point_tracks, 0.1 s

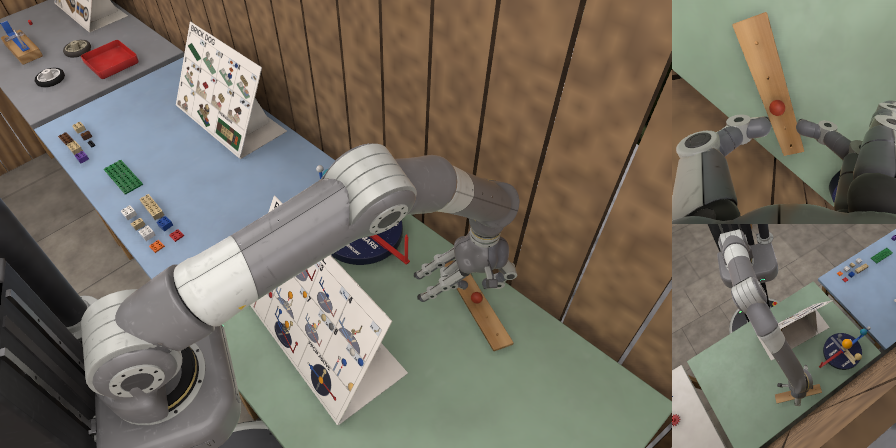R 319 143 1235, 8 66 75, -100 5 6, 31, tips 0 -28 158, 30 121 160, 0 26 160, -30 124 157. Base. Camera 1881, -9 -66 -75
0: (479.9, 252.8, 1.146)
1: (484.7, 284.7, 1.233)
2: (462.4, 285.5, 1.237)
3: (0.000, -0.028, 0.158)
4: (0.030, 0.121, 0.160)
5: (0.000, 0.026, 0.160)
6: (-0.030, 0.124, 0.157)
base: (0.000, 0.000, 0.000)

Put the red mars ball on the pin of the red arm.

0: (482.1, 255.0, 1.154)
1: (487.2, 286.5, 1.242)
2: (465.1, 287.4, 1.245)
3: (0.000, -0.029, 0.158)
4: (0.030, 0.125, 0.157)
5: (0.000, 0.025, 0.160)
